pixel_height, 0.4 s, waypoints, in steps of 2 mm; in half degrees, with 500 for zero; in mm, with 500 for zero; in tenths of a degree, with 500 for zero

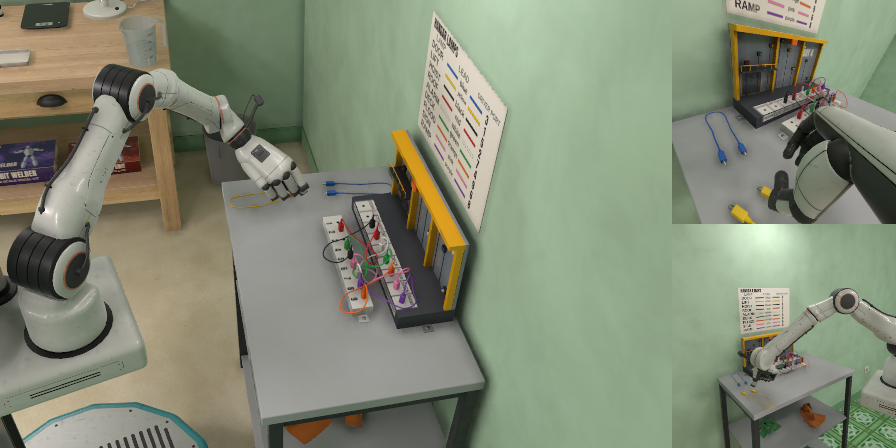R -63 1185 1518, 38 90 22, 66 -9 -74, 11, tips 24 44 154, 25 90 157, 9 62 105, -14 58 93, -31 56 85. Base. Camera 2033, 3 65 76, 100 -4 0

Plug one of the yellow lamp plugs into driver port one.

R281187421513512501501t500500500i500499500m500500500r500500500l500500500 B500500500
